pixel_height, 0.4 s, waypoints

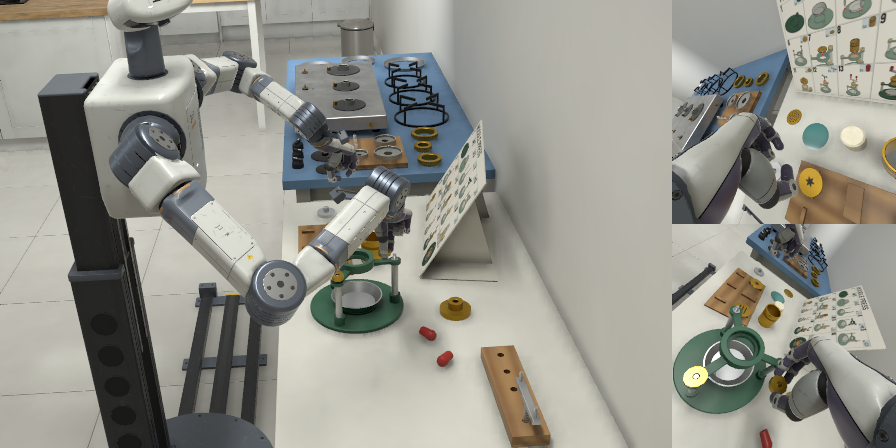R 73 857 1502, 0 100 -1, 15 1 99, 19, tips 15 27 124, 24 62 126, 6 60 125, -10 43 56, -22 42 51. L -18 876 1914, -1 100 0, -67 0 -74, 12, tips 17 -28 107, 17 -66 108, 7 -44 74, -10 -40 66, -21 -39 59. Base. Camera 1047, -2 47 88, 100 4 0

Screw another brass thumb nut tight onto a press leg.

R393238179501506500485t502515496i498491497m501496498r499500501l500500500 L342179172500500500499t500500500i500500500m500500500r500500500l500500499 B500500500
